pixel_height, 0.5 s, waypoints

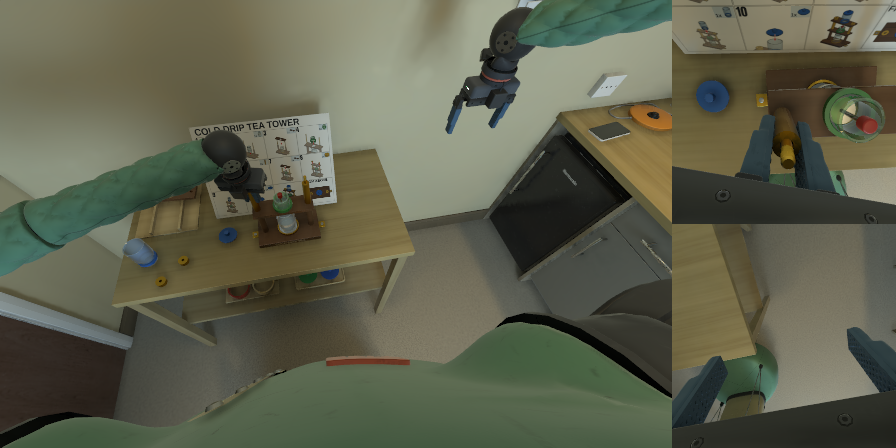R 349 467 609, 0 100 0, 98 0 19, 110. L -231 611 486, 0 98 20, 100 1 -7, 18. Base. Camera 806, 0 84 55, 100 0 0

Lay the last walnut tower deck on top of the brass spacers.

R471124339 L251195200500500500517 B500500500
